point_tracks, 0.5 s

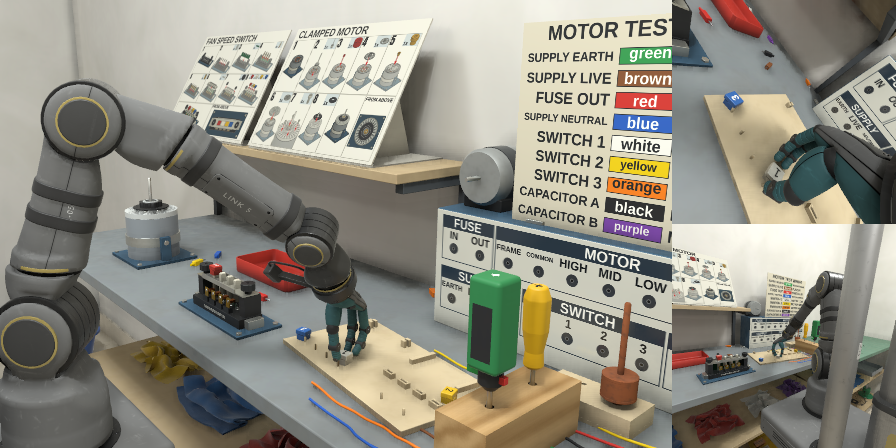R 13 191 979, -5 99 16, 60 -10 79, 25, tips 13 20 105, 20 59 105, 5 58 106. Base. Camera 442, 0 -97 -23
0: (348.1, 271.8, 0.960)
1: (334.6, 352.8, 0.961)
2: (352.4, 345.2, 0.997)
3: (0.013, 0.020, 0.105)
4: (0.020, 0.059, 0.105)
5: (0.005, 0.058, 0.106)
base: (0.000, 0.000, 0.000)

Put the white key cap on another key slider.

0: (347.7, 274.0, 0.959)
1: (336.5, 354.1, 0.965)
2: (350.1, 348.2, 0.993)
3: (0.013, 0.026, 0.105)
4: (0.020, 0.053, 0.105)
5: (0.005, 0.052, 0.106)
